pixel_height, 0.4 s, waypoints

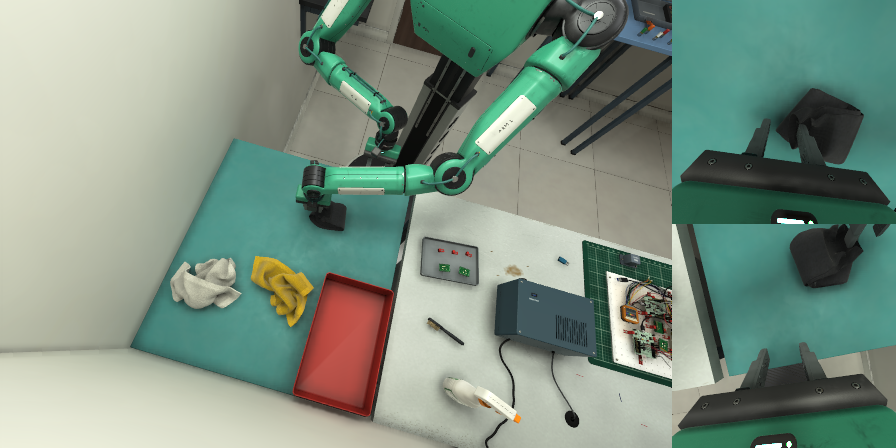R 226 910 558, -7 94 -32, -95 4 31, 45. L 14 971 442, 1 100 5, 99 0 -16, 40. Base. Camera 1020, 9 93 37, 100 -10 0

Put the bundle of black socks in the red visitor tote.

R374171110 L309201085499485500537 B500500500
